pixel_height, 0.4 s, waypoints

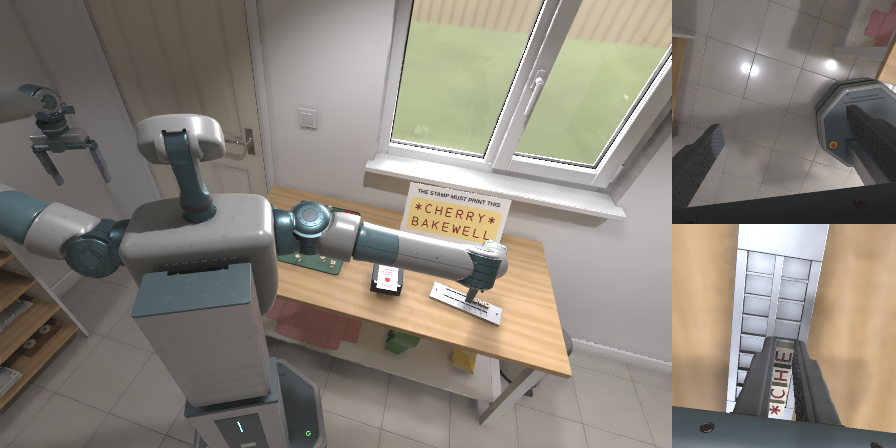R 563 1076 776, 0 100 0, 47 0 88, 18. L -783 655 893, 0 100 0, 98 0 18, 128. Base. Camera 1112, 3 67 74, 100 -4 0

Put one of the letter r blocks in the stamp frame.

R469296038500500500515 L083178457500500500500 B500500500
